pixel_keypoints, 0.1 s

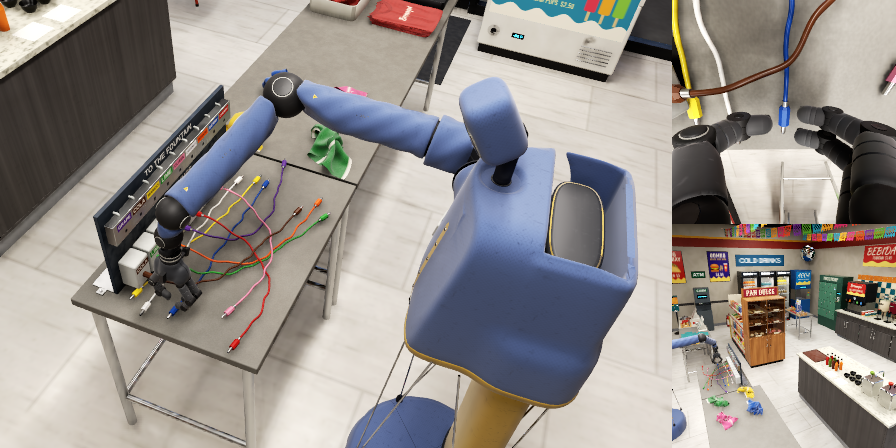R -478 227 1849, -11 75 66, 91 35 -25, 26, tips 0 -25 159, 15 24 160, -15 24 160. Base. Camera 1547, 8 -70 -71

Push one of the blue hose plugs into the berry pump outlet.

R338582512336619511346626513t500499501i500500500m500500500 B500500500
